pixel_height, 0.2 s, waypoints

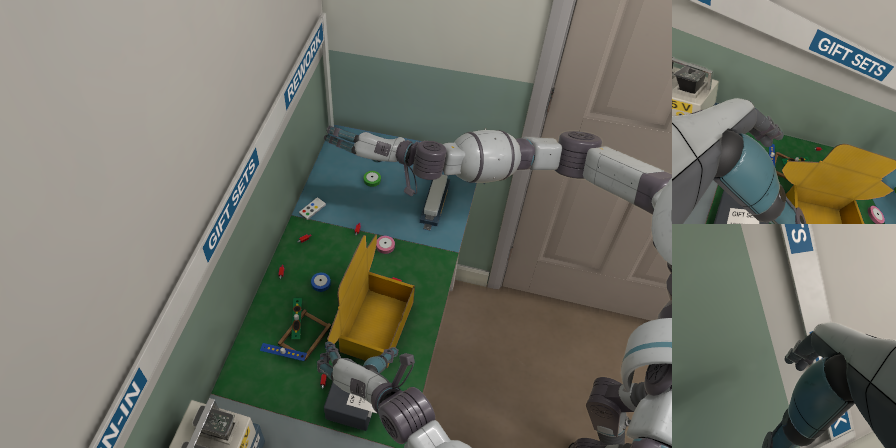R -28 1414 1383, -50 47 73, -80 -58 -17, 119, tips 21 -14 152, 30 130 154, 6 130 155. L -16 1391 710, 12 61 78, 99 -7 -11, 119, tips 21 14 152, 30 -130 154, 6 -130 154. Camera 1686, -4 79 61, 100 5 0

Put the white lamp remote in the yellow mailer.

R348145258482505499500t500500500i500500500m500500500 L359351295
